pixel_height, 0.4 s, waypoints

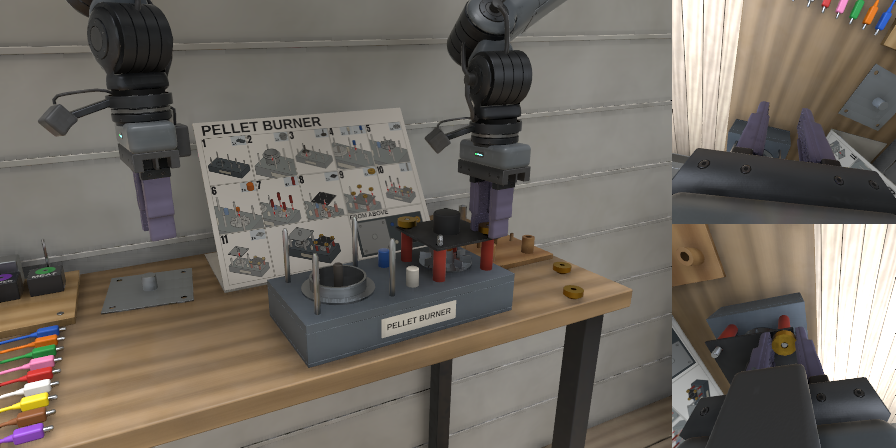R 217 244 722, 0 100 0, 42 0 -91, 29. L -218 185 587, 0 100 0, -51 0 86, 36. Base. Camera 373, -1 31 95, 100 3 0

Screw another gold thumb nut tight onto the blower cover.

R487224128500605500490 L157223187 B500500500
